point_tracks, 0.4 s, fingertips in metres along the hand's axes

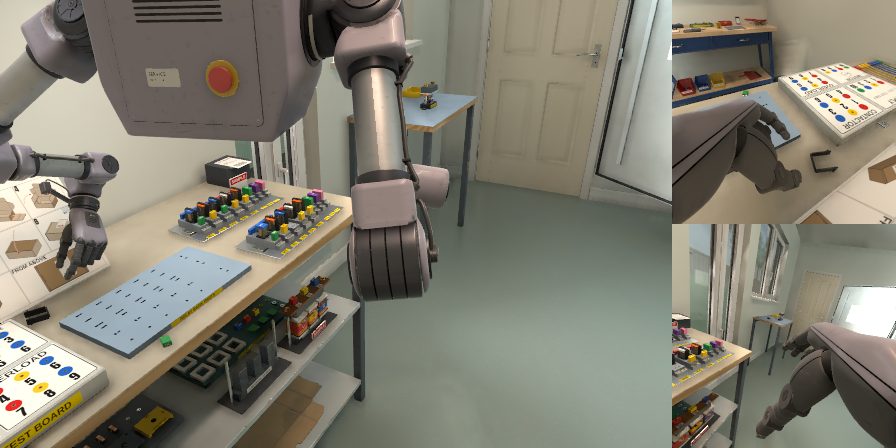R 141 -53 1113, -24 50 83, 37 -75 56, 96, tips 15 -12 123, 26 105 124, 5 106 125, -16 106 122, -40 102 103. L -605 100 1127, -41 91 4, -74 -35 58, 30, tips 15 -16 124, 23 -77 126, 5 -44 74, -11 -40 66, -27 -37 59. Base. Camera 655, -3 -90 -44
0: (419.1, 167.0, 1.013)
1: (390.5, 218.5, 1.081)
2: (406.2, 180.9, 1.145)
3 thumb: (0.015, -0.012, 0.123)
4 index: (0.026, 0.105, 0.124)
5 middle: (0.005, 0.106, 0.125)
6 ring: (-0.016, 0.106, 0.122)
7 little: (-0.040, 0.102, 0.103)
10: (86.1, 218.8, 1.121)
11: (60.9, 263.2, 1.141)
12: (70.3, 272.2, 1.113)
13 thumb: (0.015, -0.016, 0.124)
14 index: (0.023, -0.077, 0.126)
15 middle: (0.005, -0.044, 0.074)
16 ring: (-0.011, -0.040, 0.066)
17 little: (-0.027, -0.037, 0.059)
base: (0.000, 0.000, 0.000)

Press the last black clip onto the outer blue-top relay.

0: (419.2, 167.0, 1.013)
1: (390.8, 218.5, 1.081)
2: (406.4, 180.9, 1.145)
10: (73.3, 244.3, 1.122)
11: (42.6, 286.6, 1.134)
12: (50.4, 296.6, 1.104)
16 ring: (-0.011, -0.040, 0.065)
